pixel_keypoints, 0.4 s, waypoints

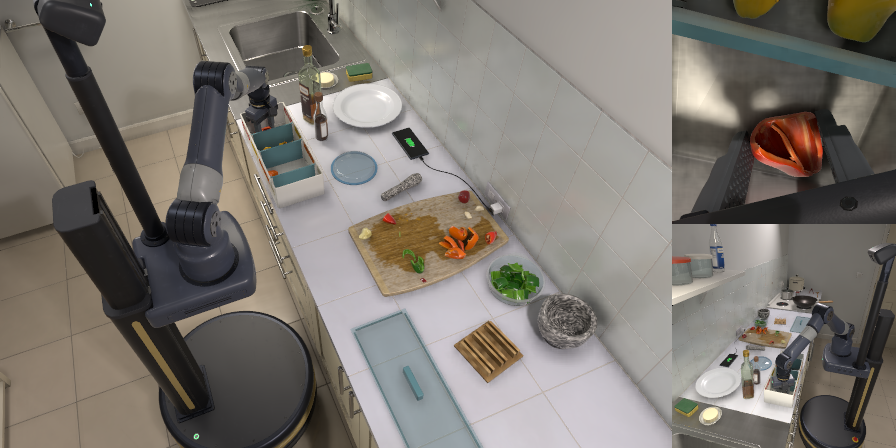R -246 -324 1839, 4 64 77, -61 63 -49, 49. Base. Camera 1226, -4 -64 -77

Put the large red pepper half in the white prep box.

R424321502435355500424369503 B500500500
